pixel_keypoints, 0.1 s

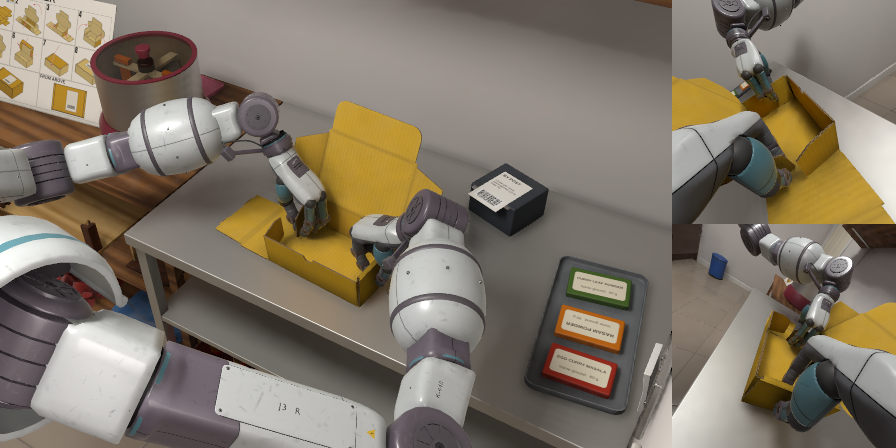R 69 91 1468, -1 69 73, -65 -55 52, 5, tips 20 37 153, 26 66 152, 9 58 78. L -72 5 1598, -1 75 66, -81 -39 43, 0, tips 20 -49 152, 25 -67 154, 6 -66 153. Base. Camera 1085, -2 -75 -66

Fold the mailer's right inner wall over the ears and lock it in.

R538517519540591512534582511t504527491i502485493m500498502 L464447509460510509467516509t504473488i504519492m500506497 B500500500
